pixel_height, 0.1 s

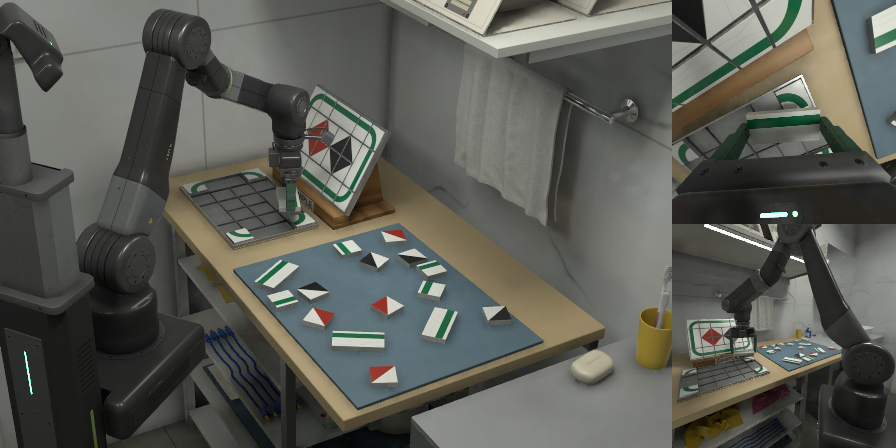R -90 1143 2124, -1 100 -1, 12 -1 -99, 100. Base. Camera 1215, 1 50 87, 100 -2 0

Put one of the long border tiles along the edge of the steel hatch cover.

R283187065501481500490 B500500500
